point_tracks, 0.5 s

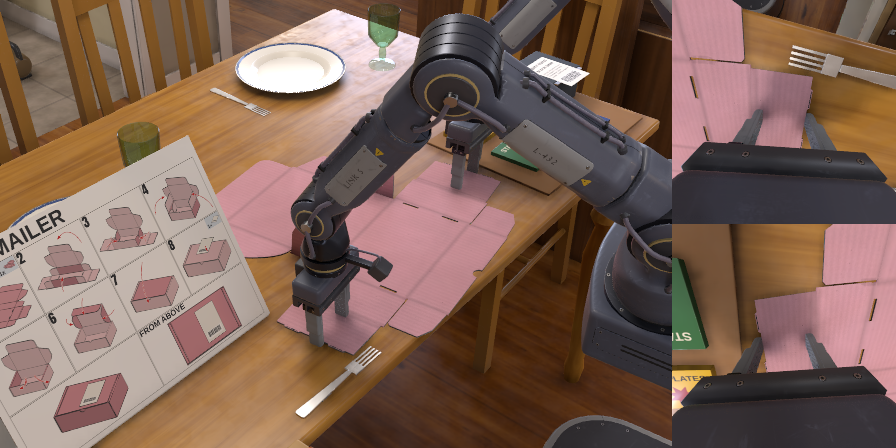R 241 -93 1687, -4 84 54, -52 44 -73, 61. L -10 149 1358, 4 77 64, -53 56 -64, 60. Base. Camera 941, 0 -80 -59
0: (471.9, 115.2, 1.622)
1: (472.9, 164.9, 1.716)
2: (454.7, 182.2, 1.657)
10: (324.8, 263.1, 1.282)
11: (313.8, 338.9, 1.333)
12: (342.3, 305.4, 1.384)
base: (0.000, 0.000, 0.000)

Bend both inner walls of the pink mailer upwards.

0: (477.4, 95.6, 1.613)
1: (466.0, 158.3, 1.668)
2: (457.1, 161.0, 1.631)
10: (319.2, 250.9, 1.253)
11: (328.5, 306.5, 1.339)
12: (343.1, 283.3, 1.357)
